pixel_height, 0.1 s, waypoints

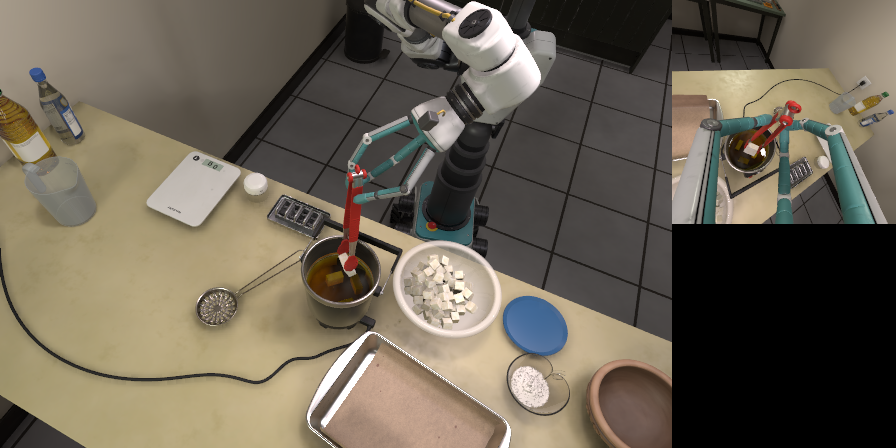R 51 628 517, -73 64 -23, -30 -1 95, 11, tips 0 -26 198, 4 2 198, -4 3 200. Base. Camera 1040, 3 82 57, 100 -3 0

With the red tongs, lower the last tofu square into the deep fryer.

R353188405500500500508t500516495i481488490m522487489 B500500500
